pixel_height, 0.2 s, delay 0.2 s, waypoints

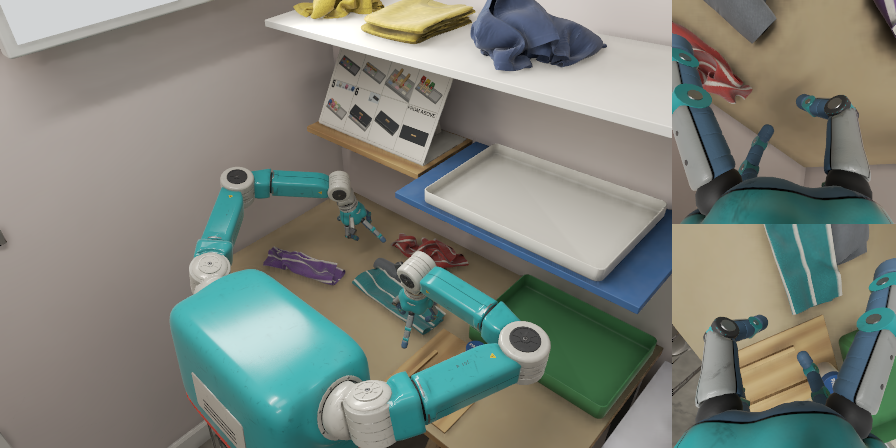R 117 1039 999, 2 96 29, 92 10 -38, 50, tips 0 -32 123, 96 0 108, 0 32 123, -93 0 111. L -7 1059 1393, 26 94 21, -67 33 -67, 40, tips 0 27 123, 96 0 108, 0 -27 123, -96 0 108. Base. Camera 1153, -5 59 80, 100 8 0

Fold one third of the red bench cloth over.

R414314114500500500501t500499500i500500501m500500500r497500497 L364227088508532504500t500500500i500500500m500500500r500500500 B500500500
